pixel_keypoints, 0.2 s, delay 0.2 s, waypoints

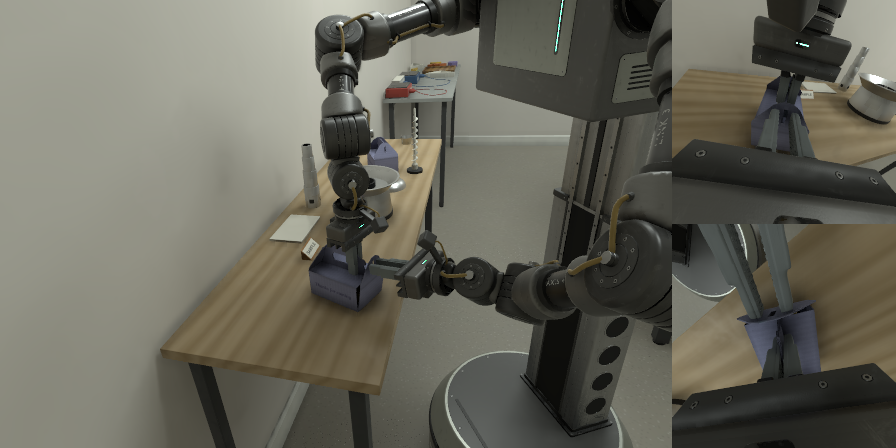R 41 93 914, 9 89 45, -61 41 -68, 3. L 87 87 867, -76 -6 65, 61 -40 68, 16. Base. Camera 576, -9 -89 -45

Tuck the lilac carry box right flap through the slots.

R514490501520562498516567503 L583565516536550514527561514 B500500500
